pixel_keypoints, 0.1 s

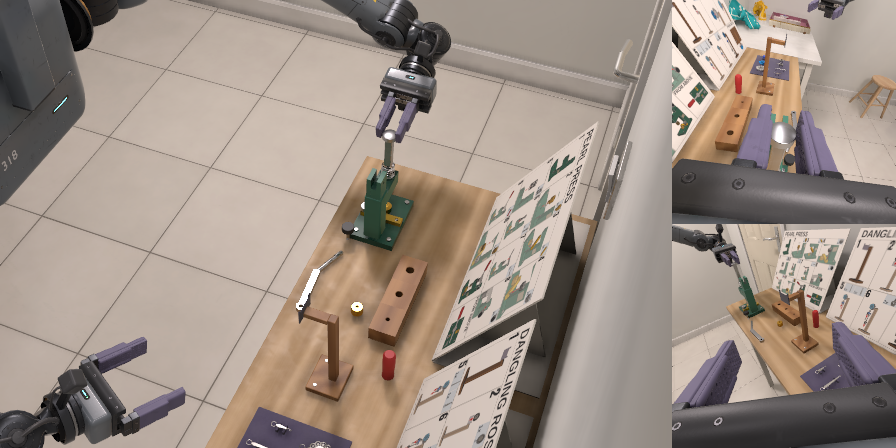R -251 208 1225, 77 -32 55, 62 59 -52, 94. L 99 -169 1592, -38 83 -41, -92 -29 25, 27. Base. Camera 2114, 0 -66 -75

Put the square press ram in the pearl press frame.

R242775500 L574293506547365504558370508 B500500500
